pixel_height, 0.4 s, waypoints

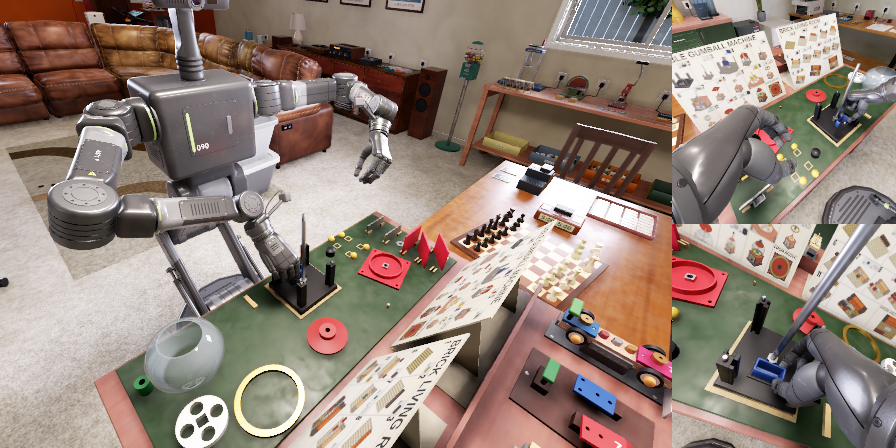R -80 620 602, 15 97 19, 68 4 -73, 7, tips 15 32 124, 15 62 125, 7 45 63, -10 42 56, -22 42 51. L 104 438 843, -48 84 -24, -45 0 89, 24, tips 15 -28 124, 24 -66 125, 6 -66 125, -10 -41 65, -22 -39 59. Base. Camera 680, 4 59 80, 100 -7 0

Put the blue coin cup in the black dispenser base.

R290273059500500500504t500497500i500503500m500500500r500499500l500500500 L369182226503483498506t500503500i500497500m500497500r500500499l500500499 B500500500
